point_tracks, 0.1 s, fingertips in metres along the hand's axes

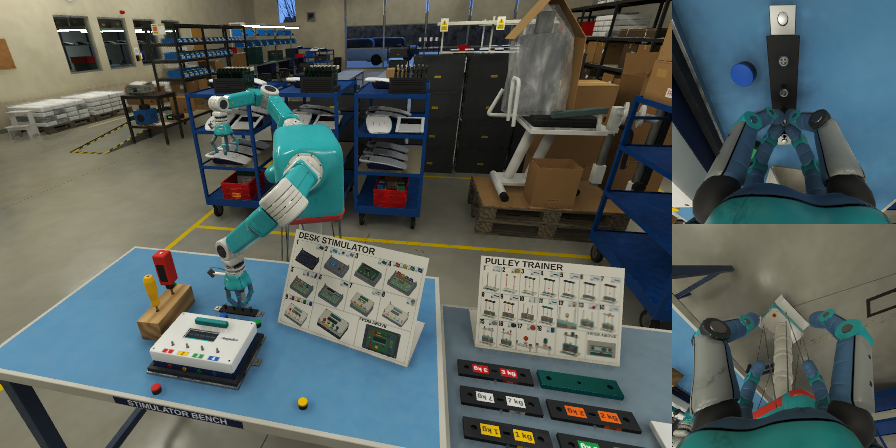R -524 -353 1772, 3 89 46, 99 -10 12, 72, tips 0 -43 123, 43 0 123, 0 43 123, -43 0 123. L -307 257 1204, 3 89 46, -53 -38 76, 5, tips 0 10 123, 9 0 123, 0 -9 123, -10 0 123. Base. Camera 800, -2 -89 -45
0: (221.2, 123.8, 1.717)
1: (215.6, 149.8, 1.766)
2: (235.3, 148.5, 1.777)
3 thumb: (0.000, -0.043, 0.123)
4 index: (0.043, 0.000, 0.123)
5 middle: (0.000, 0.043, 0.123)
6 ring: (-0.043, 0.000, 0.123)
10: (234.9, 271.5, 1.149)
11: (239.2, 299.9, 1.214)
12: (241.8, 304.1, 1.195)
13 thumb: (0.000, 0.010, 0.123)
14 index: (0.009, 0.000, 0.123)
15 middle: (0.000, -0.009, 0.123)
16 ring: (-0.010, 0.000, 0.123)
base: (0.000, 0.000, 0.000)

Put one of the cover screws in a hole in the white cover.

10: (234.7, 268.5, 1.133)
11: (239.3, 297.9, 1.196)
12: (241.5, 301.2, 1.181)
13 thumb: (0.000, 0.007, 0.121)
14 index: (0.004, 0.000, 0.120)
15 middle: (0.000, -0.004, 0.121)
16 ring: (-0.006, 0.000, 0.120)
